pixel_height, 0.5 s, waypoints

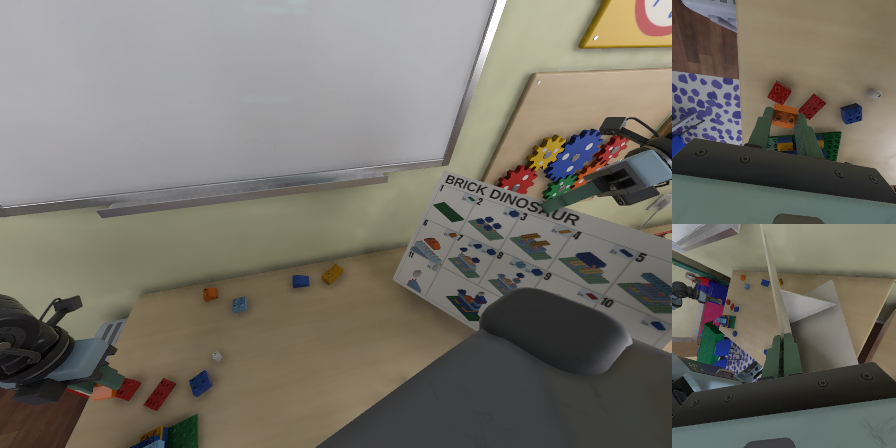R 400 246 340, -72 68 10, 56 49 67, 3. L -419 480 121, 1 100 0, 99 -1 13, 30. Base. Camera 566, 0 65 76, 100 0 0

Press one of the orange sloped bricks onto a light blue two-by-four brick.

R549205320500500500497 L094405097499542500470
